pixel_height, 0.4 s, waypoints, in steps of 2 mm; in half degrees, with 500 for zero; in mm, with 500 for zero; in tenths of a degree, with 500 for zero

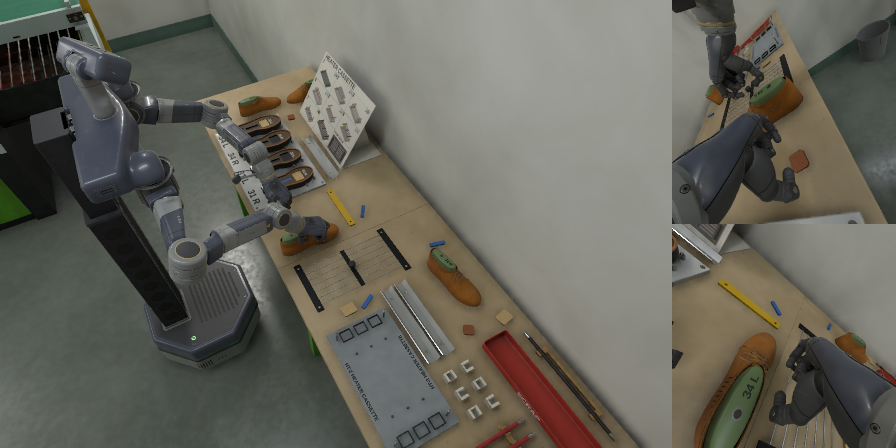R -105 1209 879, 0 100 0, 89 0 46, 24, tips 16 20 107, 16 74 108, 6 43 74, -10 40 66, -21 39 59. L -240 1237 1014, 1 100 0, -62 0 78, 26, tips 16 -18 107, 16 -76 107, 6 -44 74, -10 -40 66, -22 -39 60. Base. Camera 2129, -2 79 61, 100 2 0

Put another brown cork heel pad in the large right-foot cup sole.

R313238460500500500501t500500500i500500500m500500500r500500500l500500500 L279220422498500498499t500500500i500500500m500500500r500500500l500500499 B500500500
